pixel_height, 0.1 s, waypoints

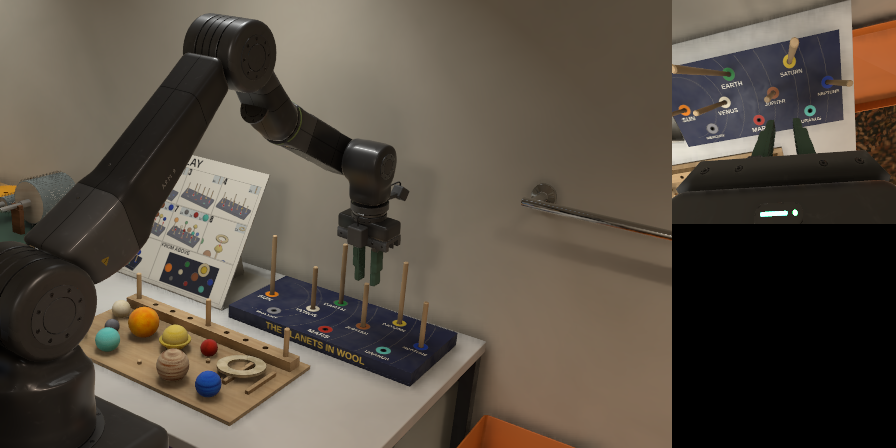R 101 576 1340, 6 100 7, 78 0 -62, 25. Base. Camera 731, 2 34 94, 100 -7 0

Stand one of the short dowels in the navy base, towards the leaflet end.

R326269156500493500500 B500500500
